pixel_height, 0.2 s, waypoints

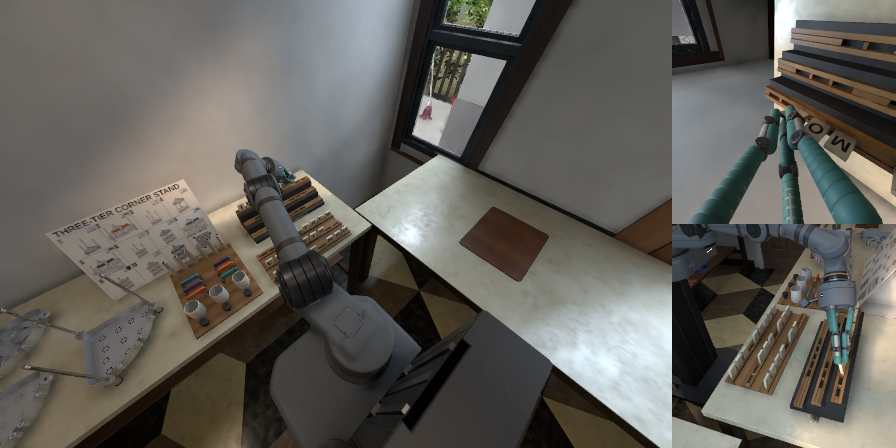R -212 677 863, 36 71 60, 16 59 -79, 11. Base. Camera 824, 0 76 65, 100 0 0

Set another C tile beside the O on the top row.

R289177146502499501497 B500500500
